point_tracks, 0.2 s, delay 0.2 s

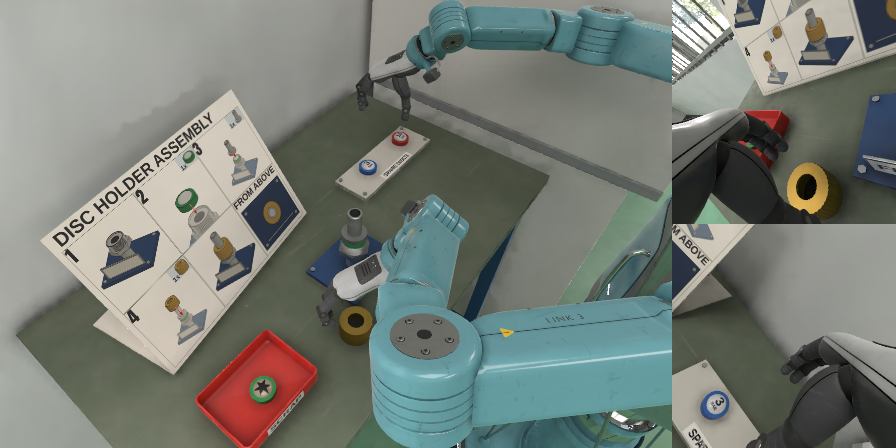R 103 -246 1015, 0 66 75, -91 -31 28, 80, tips 15 0 125, 21 94 125, 4 94 125. L 34 142 790, 1 66 75, 97 -19 16, 76, tips 15 -1 124, 21 -92 125, 4 -92 125. Camera 1607, 0 -66 -75
0: (387.4, 56.5, 0.925)
1: (405.0, 113.9, 1.001)
2: (361.5, 102.7, 1.029)
3: (0.015, 0.000, 0.125)
4: (0.021, 0.094, 0.125)
5: (0.004, 0.094, 0.125)
10: (356.9, 265.3, 0.700)
11: (382.4, 301.7, 0.798)
12: (327.2, 314.5, 0.782)
13: (0.015, -0.001, 0.124)
14: (0.021, -0.092, 0.125)
15: (0.004, -0.092, 0.125)

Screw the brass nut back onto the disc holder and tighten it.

0: (387.4, 56.5, 0.925)
1: (405.0, 113.9, 1.001)
2: (361.4, 102.7, 1.029)
5: (0.004, 0.095, 0.125)
10: (356.9, 269.2, 0.708)
11: (382.0, 305.1, 0.805)
12: (327.2, 317.5, 0.790)
15: (0.004, -0.093, 0.125)
